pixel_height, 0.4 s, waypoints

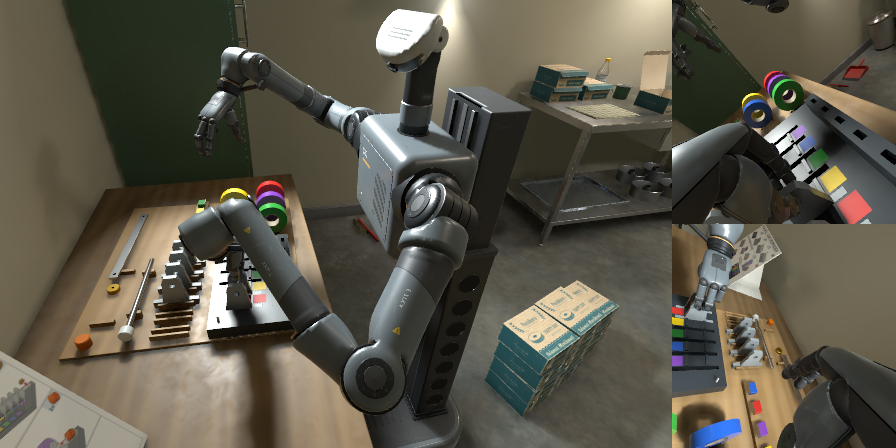R -300 411 978, 0 100 0, -58 0 -81, 96, tips 17 -13 122, 29 106 123, 6 107 125, -13 41 67. L -209 565 636, 0 100 7, 13 7 -99, 10, tips 16 -34 124, 25 -61 125, 6 -60 125, -13 -42 57. Base. Camera 673, 1 56 83, 100 -2 0

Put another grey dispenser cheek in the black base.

R222144262t500500500i500500500m500500500r500499500 L206265127498498500518t500510500i501492500m500491500r500501505 B500500500
